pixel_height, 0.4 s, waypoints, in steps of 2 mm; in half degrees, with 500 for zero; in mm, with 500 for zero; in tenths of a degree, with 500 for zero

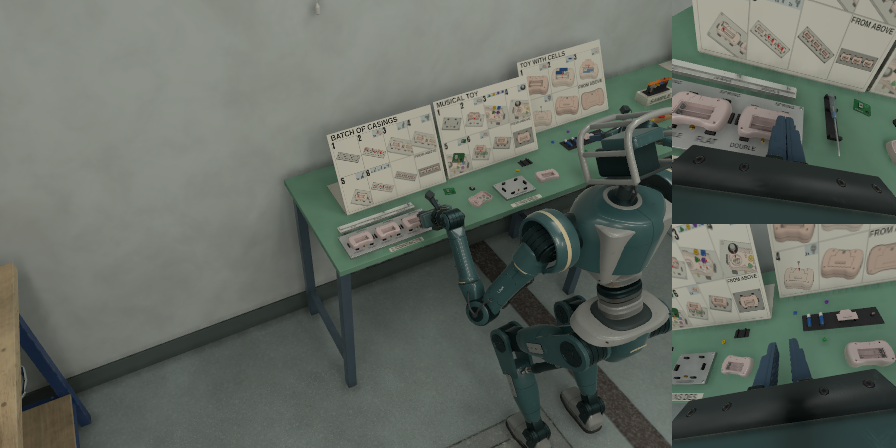R 888 1269 1762, -44 56 70, 85 1 53, 16. L 227 1364 1484, -33 56 76, 91 0 40, 0. Base. Camera 2242, -4 68 73, 100 6 0

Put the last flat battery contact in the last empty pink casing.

R595136486 L422214437500500500500 B500500500
